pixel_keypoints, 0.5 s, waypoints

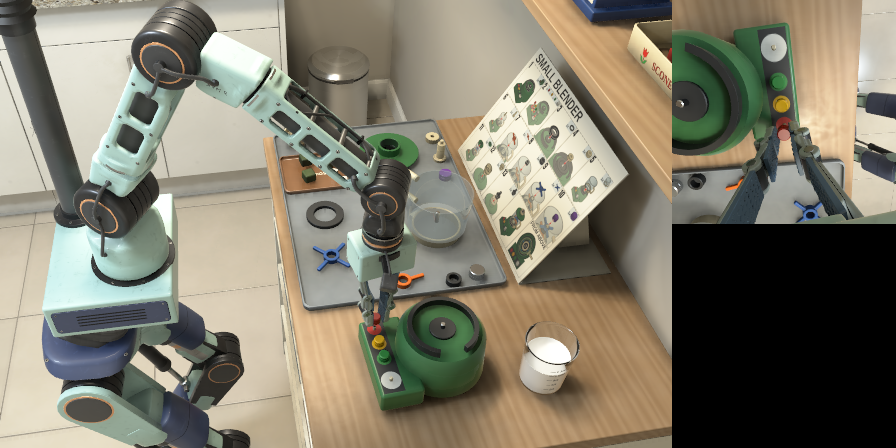R 69 150 1255, -1 72 70, -94 23 -26, 16. Base. Camera 1080, 0 -72 -70

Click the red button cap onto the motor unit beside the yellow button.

R542566506543633504533637508 B500500500
